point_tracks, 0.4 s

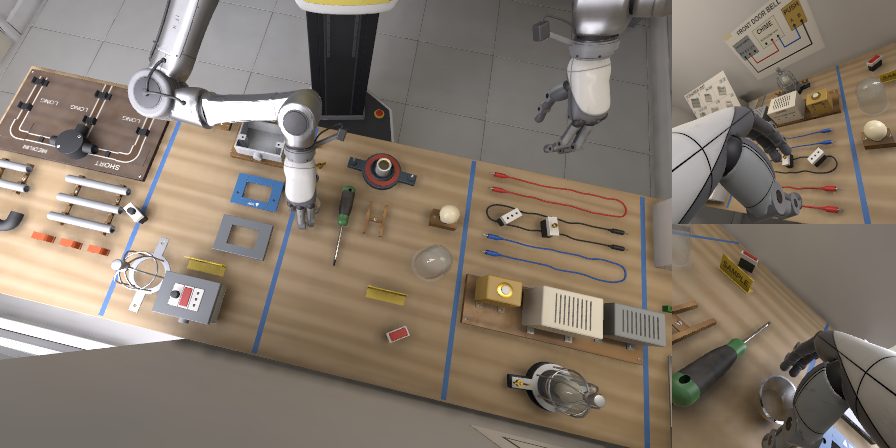R -66 -50 840, -2 27 96, -7 96 -28, 81, tips 11 3 134, 25 100 135, 7 100 136, -11 43 71. L 415 -182 676, -2 28 96, -28 -92 26, 49, tips 13 -18 134, 25 -83 135, 6 -83 136, -11 -43 71. Base. Camera 1675, 2 -27 -96
0: (304.8, 183.9, 0.724)
1: (309.7, 183.5, 0.854)
2: (306.1, 222.6, 0.826)
3: (0.011, 0.003, 0.134)
4: (0.025, 0.100, 0.135)
5: (0.007, 0.100, 0.136)
6: (-0.011, 0.043, 0.071)
10: (590.6, 90.6, 0.561)
11: (538.4, 115.6, 0.685)
12: (553.8, 145.3, 0.667)
13: (0.013, -0.018, 0.134)
14: (0.025, -0.083, 0.135)
15: (0.006, -0.083, 0.136)
16: (-0.011, -0.043, 0.071)
base: (0.000, 0.000, 0.000)

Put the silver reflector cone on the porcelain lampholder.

0: (304.7, 183.8, 0.724)
1: (309.4, 185.8, 0.851)
2: (306.2, 220.1, 0.827)
3: (0.012, 0.009, 0.134)
4: (0.025, 0.092, 0.135)
5: (0.007, 0.092, 0.136)
10: (590.5, 90.6, 0.561)
11: (538.2, 115.5, 0.685)
12: (553.7, 145.4, 0.667)
15: (0.006, -0.084, 0.135)
16: (-0.011, -0.044, 0.071)
